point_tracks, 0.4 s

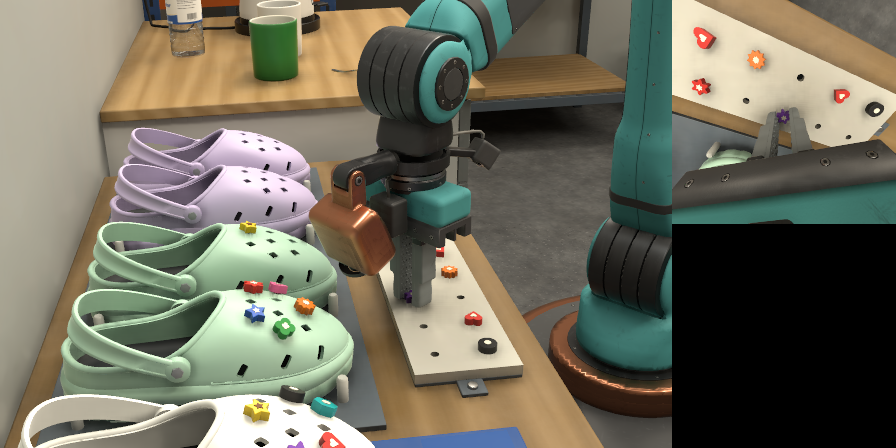R 79 67 867, 3 91 41, 66 29 -69, 15. Camera 446, -3 -91 -41
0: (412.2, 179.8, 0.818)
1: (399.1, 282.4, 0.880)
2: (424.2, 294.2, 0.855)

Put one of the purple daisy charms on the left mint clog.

0: (393.0, 118.6, 0.765)
1: (366.3, 223.7, 0.835)
2: (379.1, 233.9, 0.822)
